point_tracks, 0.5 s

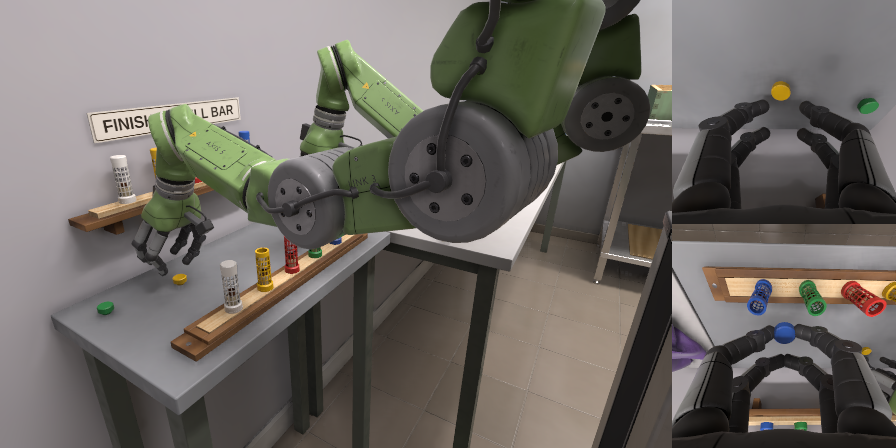R -47 -60 820, -21 85 48, -51 33 -80, 17, tips 18 -15 145, 18 17 146, -18 4 141, -18 -5 141. L -312 64 743, -28 80 53, -55 31 -77, 33, tips 18 24 147, 18 -24 147, -18 -25 147, -18 25 147. Base. Camera 1191, -1 -92 -38
0: (323.9, 138.4, 0.763)
1: (317.3, 191.5, 0.835)
2: (307.5, 196.2, 0.806)
3: (0.018, -0.015, 0.145)
4: (0.018, 0.017, 0.146)
5: (-0.018, 0.004, 0.141)
6: (-0.018, -0.005, 0.141)
10: (172.5, 204.3, 0.680)
11: (155.5, 262.7, 0.723)
12: (180.4, 251.9, 0.764)
13: (0.018, 0.024, 0.147)
14: (0.018, -0.024, 0.147)
15: (-0.018, -0.025, 0.147)
16: (-0.018, 0.025, 0.147)
base: (0.000, 0.000, 0.000)

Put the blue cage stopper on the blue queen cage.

0: (338.7, 143.4, 0.788)
1: (330.5, 195.3, 0.855)
2: (324.7, 198.1, 0.838)
3: (0.018, 0.022, 0.121)
4: (0.018, -0.035, 0.106)
5: (-0.018, -0.032, 0.111)
6: (-0.018, 0.032, 0.111)
10: (175.4, 206.6, 0.687)
11: (158.5, 264.5, 0.730)
12: (182.8, 253.4, 0.771)
14: (0.018, -0.025, 0.147)
